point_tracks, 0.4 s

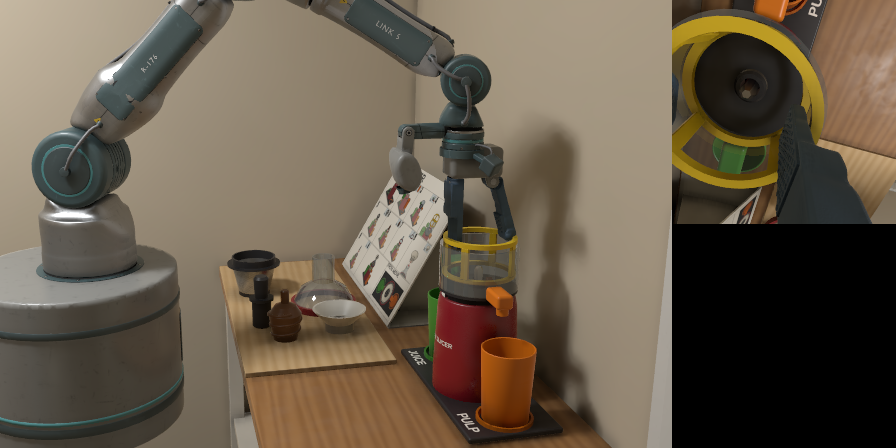R 193 25 1282, 0 97 25, -98 5 -20, 70. Camera 610, 0 -97 -25
0: (461.0, 163.3, 1.252)
1: (485.1, 237.1, 1.291)
2: (430.9, 240.3, 1.273)

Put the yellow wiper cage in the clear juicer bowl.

0: (459.9, 176.3, 1.258)
1: (484.7, 249.3, 1.297)
2: (429.6, 252.9, 1.279)
